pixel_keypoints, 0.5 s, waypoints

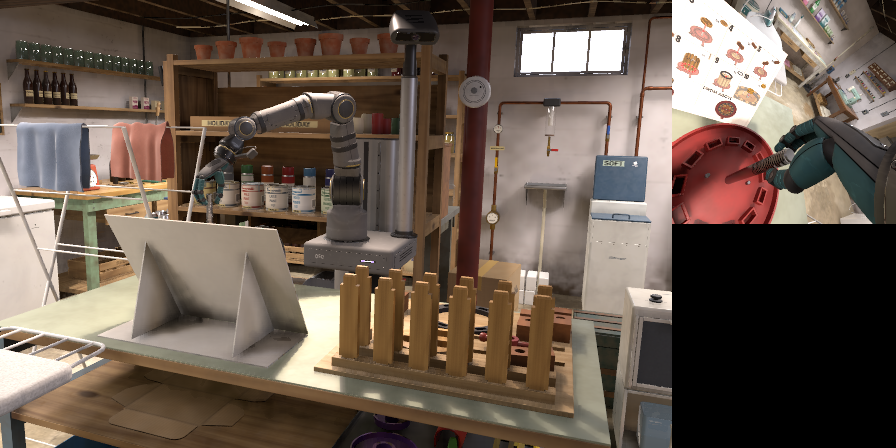R -335 -62 1534, 1 98 18, -82 11 -56, 22, tips 12 22 104, 20 57 105, 5 57 105. Base. Camera 461, 1 -99 -17

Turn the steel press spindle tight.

R373394500373460502373462496t500500500i500499500m500499500 B500500500
